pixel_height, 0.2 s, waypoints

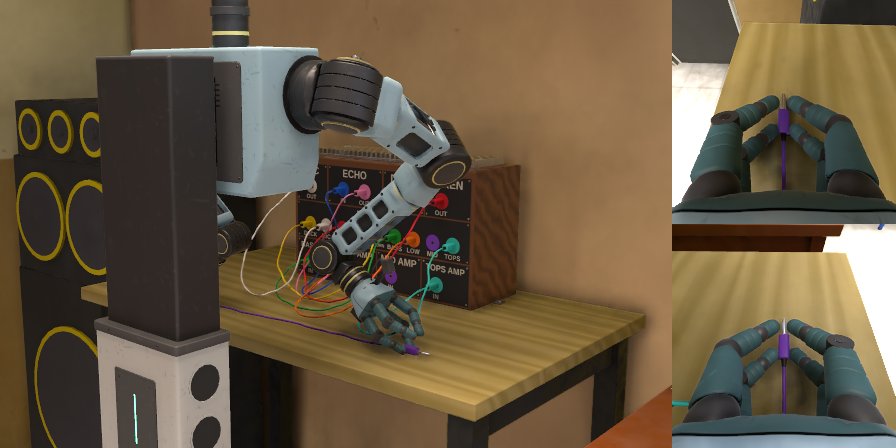R 131 483 1509, 63 57 -52, -64 0 -77, 6, tips 19 -12 131, 19 11 131, -19 13 132, -19 -14 132. L -360 482 1909, -63 57 53, 65 0 76, 7, tips 19 11 131, 19 -12 131, -19 -14 132, -19 13 132. Base. Camera 511, 0 18 98, 100 0 0

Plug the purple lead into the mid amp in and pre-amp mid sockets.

R405329043500499500499t500500500i500501500m500498499r500503499 L180277044500500500498t500500500i500501500m500503499r500497499 B500500500
